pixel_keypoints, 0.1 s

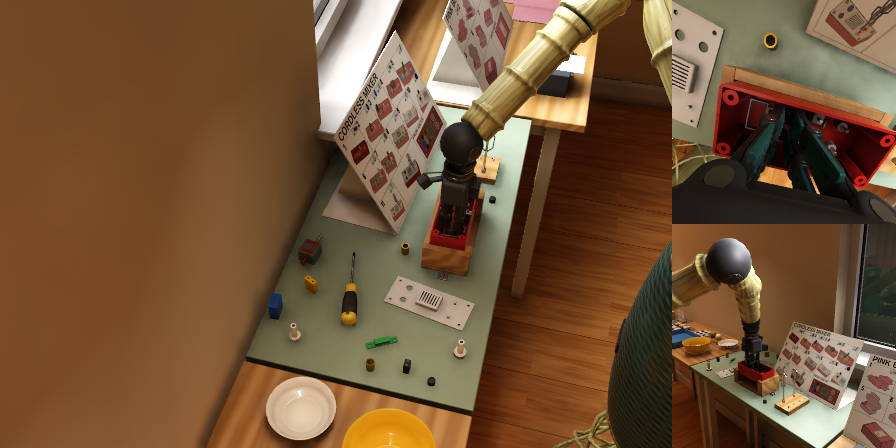R 261 -9 1756, 3 67 74, 29 -72 63, 11. Base. Camera 1393, -4 -67 -74

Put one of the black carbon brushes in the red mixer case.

R619437500613504498617483503 B500500500
